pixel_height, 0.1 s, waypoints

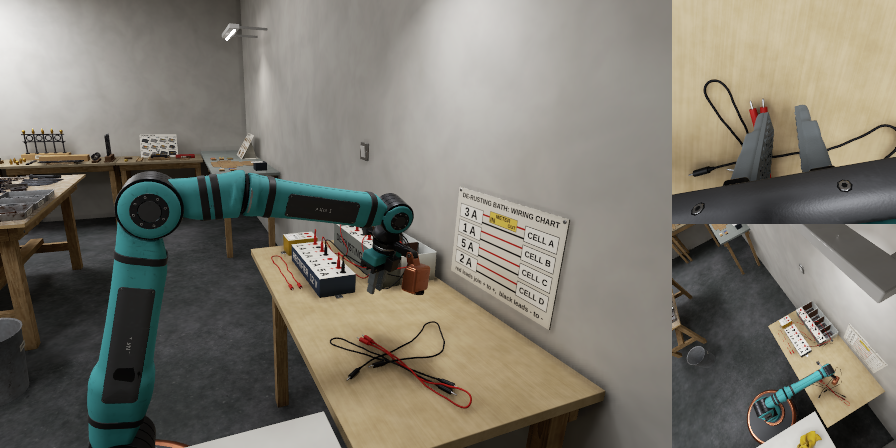R 113 479 1016, -14 98 16, 73 -1 69, 21. Camera 619, 0 28 96, 100 -1 0

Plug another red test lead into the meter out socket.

R378316090516518513501
